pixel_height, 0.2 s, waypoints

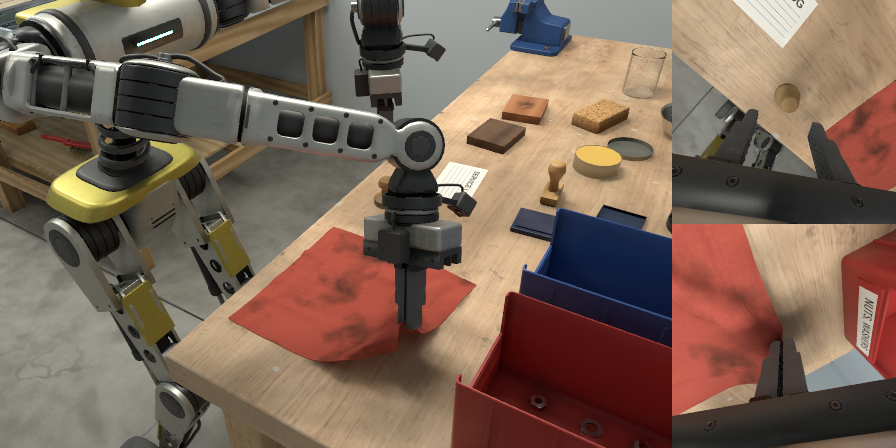R 73 510 513, -2 90 -43, 74 -28 -62, 2. L 67 449 869, 4 100 -7, 0 -7 -100, 55. Camera 569, -2 58 81, 100 3 0

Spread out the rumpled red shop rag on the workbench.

R408331033500500500502 L385136121500500500501
